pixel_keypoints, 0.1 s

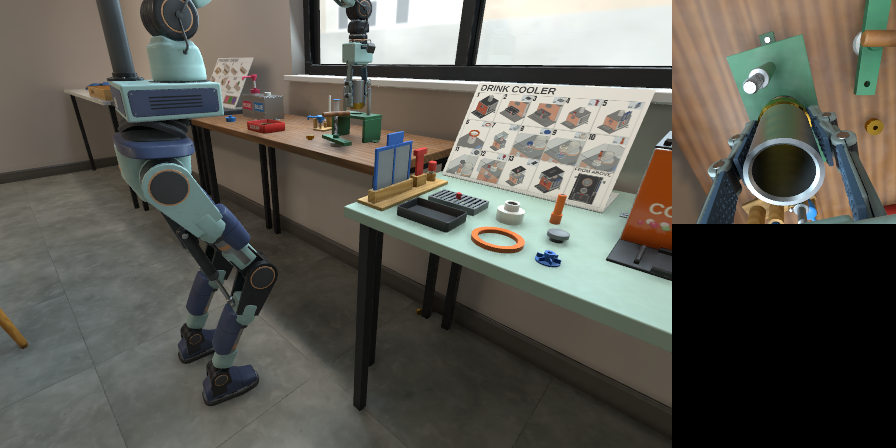R 74 -449 1248, 0 90 43, -73 29 -62, 56. Base. Camera 1036, 0 -91 -42

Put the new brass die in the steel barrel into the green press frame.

R520260500525313497513314502
